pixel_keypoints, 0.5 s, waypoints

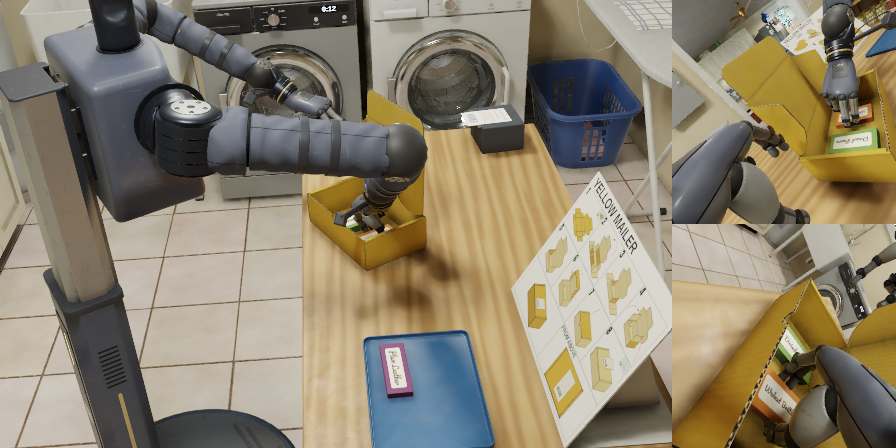R 89 22 1899, 33 69 64, -51 -44 74, 45, tips 15 17 124, 23 77 125, 7 76 126, -10 42 56, -22 41 51. L -24 -188 2014, 38 85 36, -81 12 58, 73, tips 15 -3 124, 24 -90 126, 6 -91 125, -10 -40 66, -21 -39 60. Base. Camera 1084, -7 -84 -55

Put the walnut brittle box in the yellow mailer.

R522458501545524504533509498t500509499i500498500m499493498r500500500l500500500 L469309500474383499504373501t500500500i500499500m500500500r500500499l501500499
